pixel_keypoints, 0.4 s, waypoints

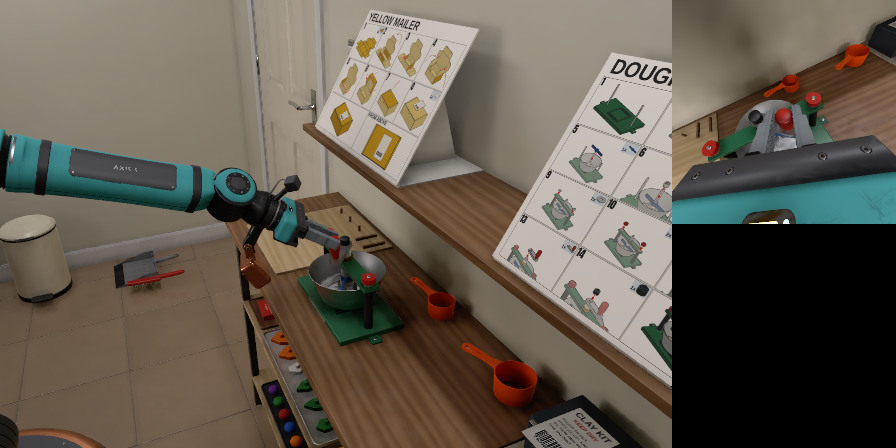R -8 31 1101, 87 39 30, 11 45 -89, 23. Base. Camera 722, -2 -89 -45

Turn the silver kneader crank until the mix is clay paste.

R435458574483486569484497576 B500500500
